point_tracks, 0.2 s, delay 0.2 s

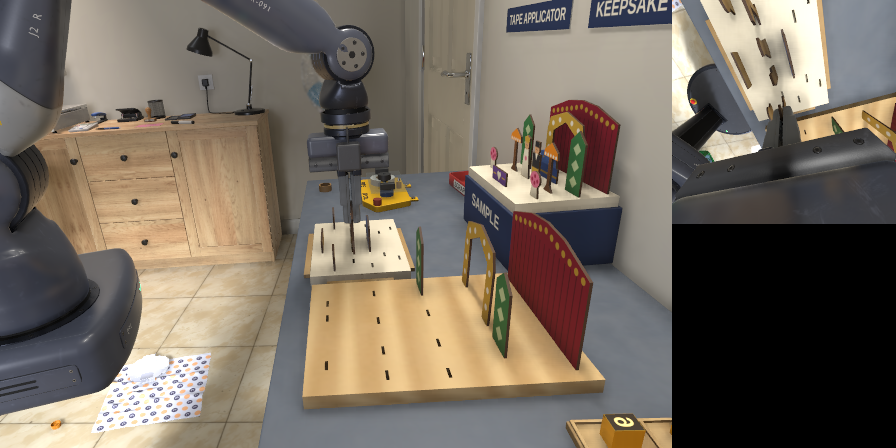R 23 -15 676, 7 93 36, 100 -7 -2, 2. Base. Camera 336, -7 -93 -37
0: (345.8, 132.4, 0.633)
1: (343.3, 213.3, 0.676)
2: (358.1, 212.3, 0.676)
base: (0.000, 0.000, 0.000)

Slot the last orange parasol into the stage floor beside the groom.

0: (345.5, 139.4, 0.639)
1: (343.7, 218.9, 0.683)
2: (357.0, 218.0, 0.683)
